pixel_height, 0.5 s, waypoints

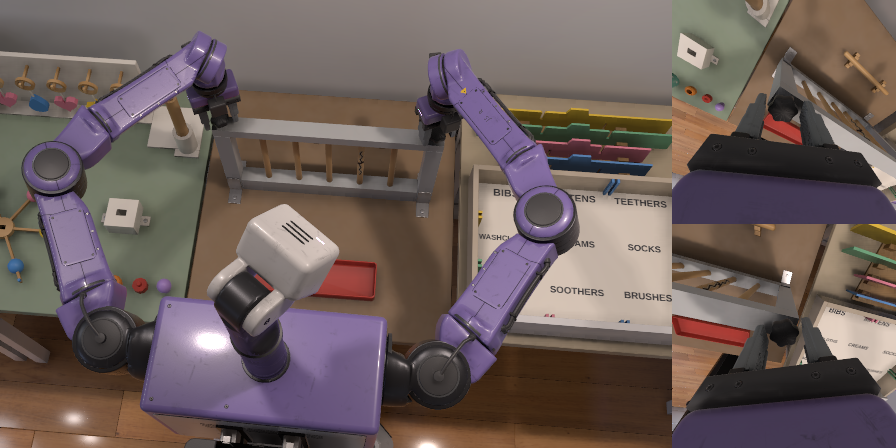R 197 1351 776, 0 100 0, 94 0 34, 48. L -245 1351 813, 0 100 0, 94 0 33, 48. Base. Camera 1648, -1 92 39, 100 1 0

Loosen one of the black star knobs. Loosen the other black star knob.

R436132296500649500500 L219117297500649500500 B500500500
